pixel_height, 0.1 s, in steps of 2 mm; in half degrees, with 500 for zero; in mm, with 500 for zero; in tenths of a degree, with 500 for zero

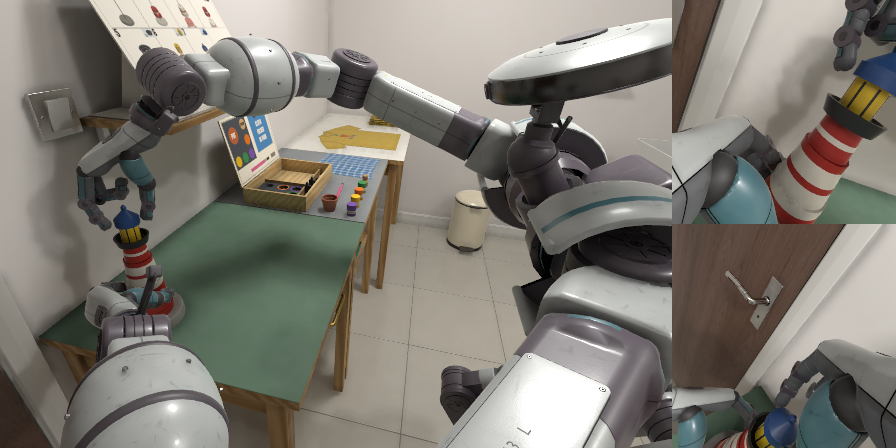R -370 315 570, 1 100 1, -97 1 -25, 24, tips 11 29 153, 33 92 155, 9 55 87. L -371 489 561, 5 50 87, 100 2 -7, 65, tips 25 -15 153, 31 -98 154, 6 -102 154. Base. Camera 1359, 2 49 87, 100 -3 0

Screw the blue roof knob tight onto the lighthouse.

R125215521500500500484t486512500i514489500m500500499 L145297429499500498485t499472496i498518497m499510499 B500500500
